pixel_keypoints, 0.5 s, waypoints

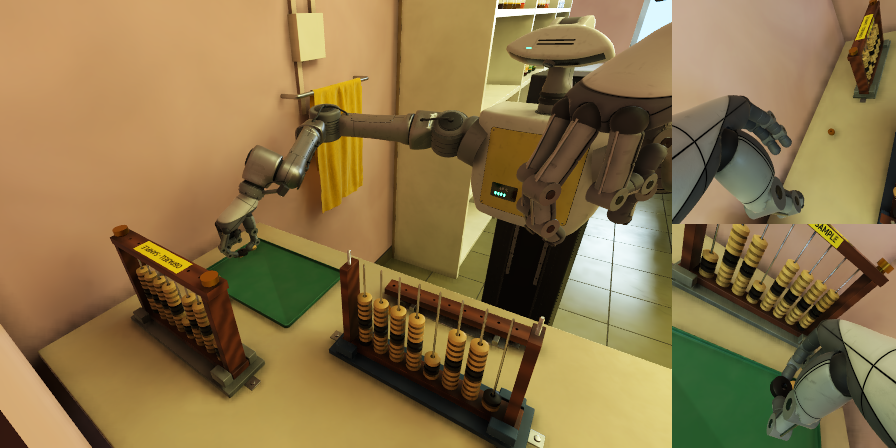R -239 73 885, 5 87 49, -75 36 -56, 11, tips 17 31 122, 18 70 124, 7 47 73, -11 45 65. L 201 -9 282, 6 87 49, 96 -18 19, 54, tips 13 -16 134, 26 -86 135, 6 -86 135, -11 -44 71. Base. Camera 577, -6 -87 -49

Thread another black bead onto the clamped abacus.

R424462379435530386429535390t500504499i501495498m500501497r500500498 L799237499t500501500i500500500m500500500r500500500 B500500500
